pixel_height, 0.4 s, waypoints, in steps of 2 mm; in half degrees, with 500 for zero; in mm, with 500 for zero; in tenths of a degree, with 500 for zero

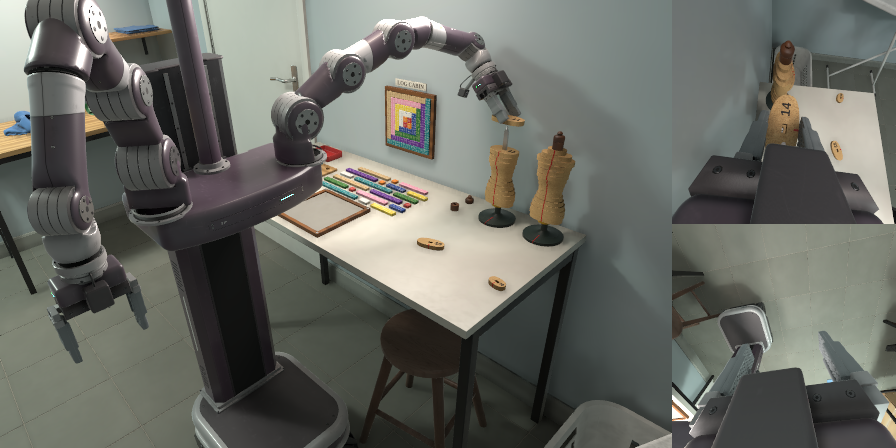R -391 508 584, 0 100 0, -74 0 -67, 94. L 451 427 1318, 40 74 -54, -81 1 -59, 43. Base. Camera 1514, -3 49 87, 100 6 0

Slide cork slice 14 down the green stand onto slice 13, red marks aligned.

R108335503500500500500 L508119537499500500490 B501500500
